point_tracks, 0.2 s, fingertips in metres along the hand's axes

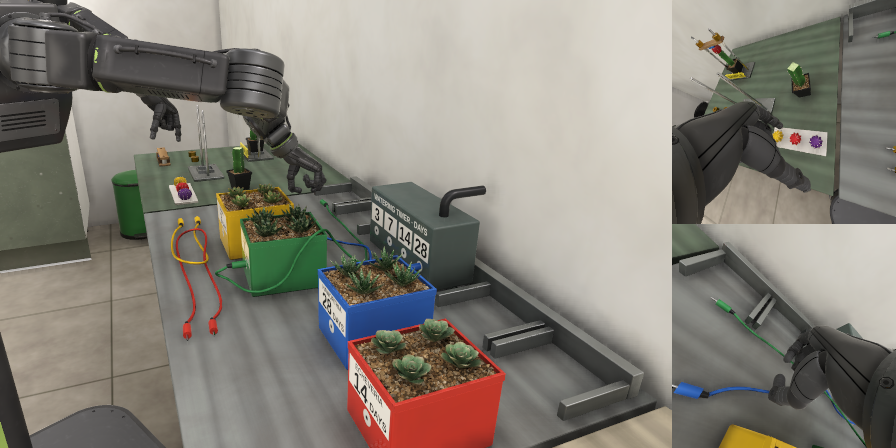R -69 -69 1201, -3 94 33, 96 -6 26, 11, tips 14 23 90, 15 56 91, 5 36 62, -8 34 55, -18 33 50. L -433 -224 1321, -1 100 8, -44 7 -90, 53, tips 12 5 105, 12 -84 105, 5 -37 63, -8 -34 55, -18 -33 50. Base. Camera 1300, 1 -92 -38
0: (305.9, 141.6, 1.161)
1: (298.8, 193.4, 1.197)
2: (311.7, 192.8, 1.205)
3 thumb: (0.014, 0.023, 0.090)
4 index: (0.015, 0.056, 0.091)
5 middle: (0.005, 0.036, 0.062)
6 ring: (-0.008, 0.034, 0.055)
7 little: (-0.018, 0.033, 0.050)
10: (164.4, 87.4, 1.311)
11: (154.5, 134.2, 1.288)
12: (175.4, 136.4, 1.353)
13 thumb: (0.012, 0.005, 0.105)
14 index: (0.012, -0.084, 0.105)
15 middle: (0.005, -0.037, 0.063)
16 ring: (-0.008, -0.034, 0.055)
17 little: (-0.018, -0.033, 0.050)
base: (0.000, 0.000, 0.000)

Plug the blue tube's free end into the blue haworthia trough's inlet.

0: (294.2, 140.9, 1.202)
1: (290.5, 192.0, 1.231)
2: (302.5, 190.4, 1.243)
3 thumb: (0.015, 0.023, 0.090)
4 index: (0.015, 0.057, 0.091)
5 middle: (0.005, 0.037, 0.063)
6 ring: (-0.008, 0.034, 0.056)
10: (164.4, 87.4, 1.311)
11: (154.6, 134.1, 1.288)
12: (175.4, 136.4, 1.353)
14 index: (0.012, -0.083, 0.105)
